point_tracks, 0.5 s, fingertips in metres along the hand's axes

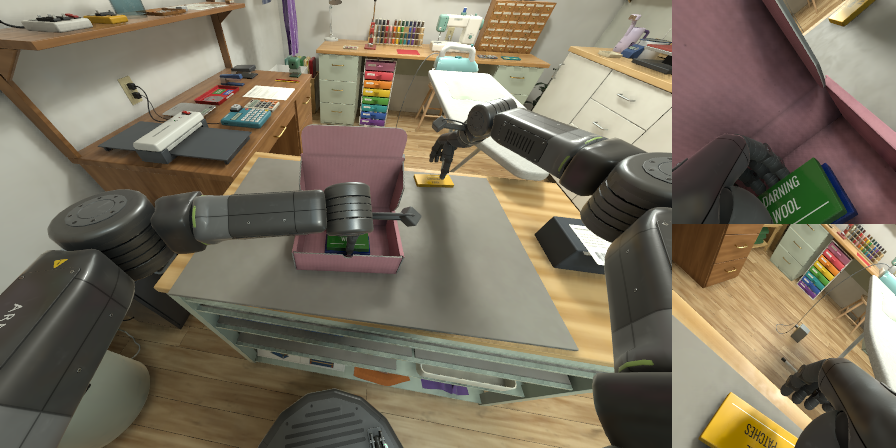R 324 -182 710, -2 67 74, 0 -74 67, 77, tips 15 1 124, 21 93 126, 4 93 125, -13 93 122, -28 94 107. L 32 34 541, -2 67 74, -4 74 -67, 53, tips 15 -13 124, 21 -80 125, 4 -81 125, -12 -81 121, -28 -78 109. Base. Head -9 39. Camera 467, 2 -67 -74
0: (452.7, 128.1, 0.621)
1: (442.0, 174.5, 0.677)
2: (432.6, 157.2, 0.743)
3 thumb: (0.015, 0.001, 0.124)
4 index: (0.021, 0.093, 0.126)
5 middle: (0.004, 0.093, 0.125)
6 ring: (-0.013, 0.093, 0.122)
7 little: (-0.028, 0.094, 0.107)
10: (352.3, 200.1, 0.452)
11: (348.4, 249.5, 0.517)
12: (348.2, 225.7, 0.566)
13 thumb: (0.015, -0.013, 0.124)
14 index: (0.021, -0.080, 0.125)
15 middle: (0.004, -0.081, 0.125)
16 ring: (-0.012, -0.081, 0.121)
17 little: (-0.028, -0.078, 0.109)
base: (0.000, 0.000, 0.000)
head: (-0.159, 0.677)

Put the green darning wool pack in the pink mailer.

0: (452.0, 130.4, 0.625)
1: (441.4, 176.3, 0.681)
2: (432.2, 159.0, 0.747)
6 ring: (-0.013, 0.094, 0.122)
7 little: (-0.027, 0.094, 0.107)
10: (351.6, 201.2, 0.454)
11: (347.8, 247.6, 0.524)
12: (347.7, 228.6, 0.563)
13 thumb: (0.015, -0.024, 0.123)
14 index: (0.020, -0.074, 0.125)
15 middle: (0.004, -0.078, 0.125)
16 ring: (-0.012, -0.080, 0.122)
17 little: (-0.028, -0.079, 0.109)
